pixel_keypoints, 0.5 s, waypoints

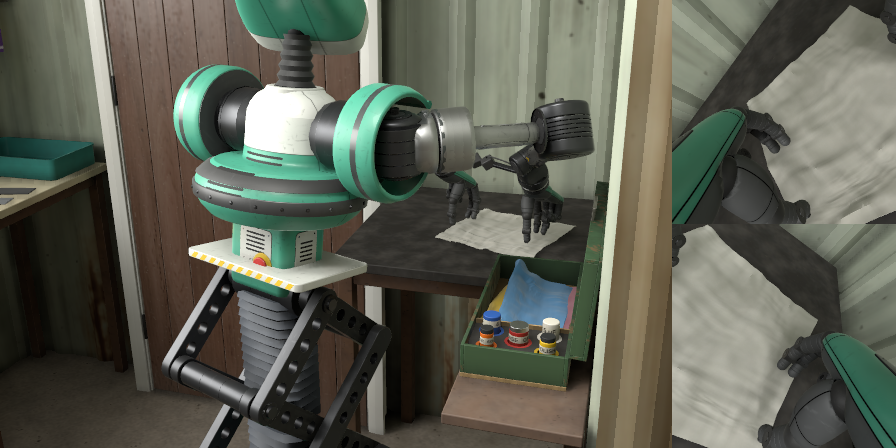R 453 19 1842, 0 95 30, 58 -24 78, 61, tips 15 9 125, 24 85 125, 6 85 125, -10 41 66, -21 39 60. L 306 -18 1955, -1 95 31, -69 22 -69, 61, tips 15 -9 124, 23 -86 125, 6 -85 125, -10 -40 66, -21 -39 59. Base. Camera 1487, -3 -94 -34

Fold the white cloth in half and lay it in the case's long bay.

R714428535703509534716495536t500500500i500500500m500500500r500500499l500500500 L644411531632485532648476529t500500500i500500500m500500500r500500500l501500499 B500500500
